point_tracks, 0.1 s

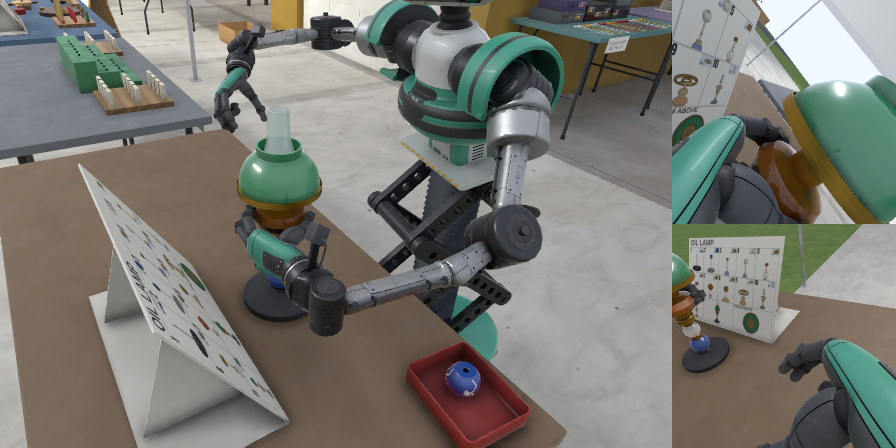R -208 -243 1116, 47 88 1, -69 37 -63, 75, tips 15 1 125, 24 92 126, 6 91 125, -10 40 66, -22 39 60. L -94 -15 807, 11 -54 84, 99 10 -7, 83, tips 16 3 125, 25 -95 125, 7 -96 125, -10 -43 56, -22 -41 51. Base. Camera 618, 5 -84 -55
0: (222.8, 74.4, 1.115)
1: (262.5, 115.1, 1.146)
2: (229.9, 124.5, 1.086)
3: (0.015, 0.001, 0.125)
4: (0.024, 0.092, 0.126)
5: (0.006, 0.091, 0.125)
6: (-0.010, 0.040, 0.066)
7: (-0.022, 0.039, 0.060)
10: (262.9, 256.1, 0.707)
11: (309.5, 217.0, 0.804)
12: (249.9, 211.1, 0.811)
13: (0.016, 0.003, 0.125)
14: (0.025, -0.095, 0.125)
15: (0.007, -0.096, 0.125)
16: (-0.010, -0.043, 0.056)
17: (-0.022, -0.041, 0.051)
base: (0.000, 0.000, 0.000)

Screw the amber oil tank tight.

0: (222.8, 74.3, 1.115)
1: (262.6, 115.0, 1.146)
2: (229.9, 124.3, 1.086)
3: (0.015, 0.002, 0.125)
10: (242.2, 251.5, 0.711)
11: (302.0, 219.6, 0.795)
12: (255.3, 208.2, 0.819)
13: (0.014, -0.012, 0.125)
14: (0.023, -0.086, 0.126)
15: (0.007, -0.087, 0.125)
16: (-0.010, -0.044, 0.055)
17: (-0.021, -0.041, 0.051)
